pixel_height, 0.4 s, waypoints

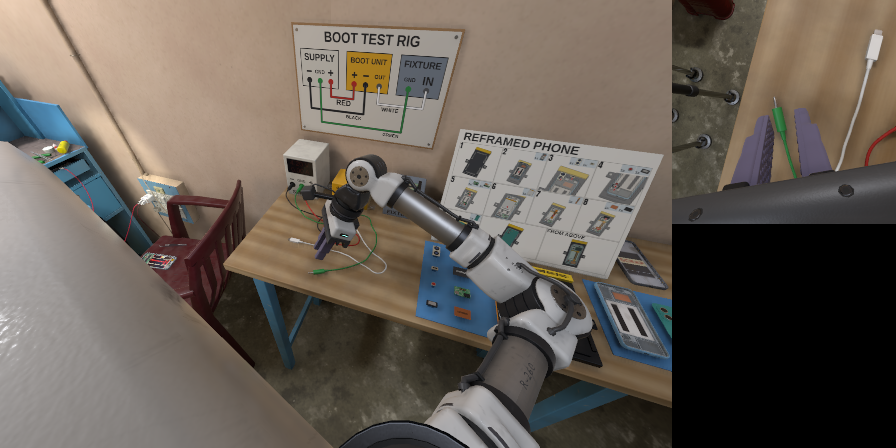R -38 470 417, -43 90 -8, -15 2 99, 20. Base. Camera 543, 0 68 73, 100 0 0

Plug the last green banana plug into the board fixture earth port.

R321257058501491504500 B500500500
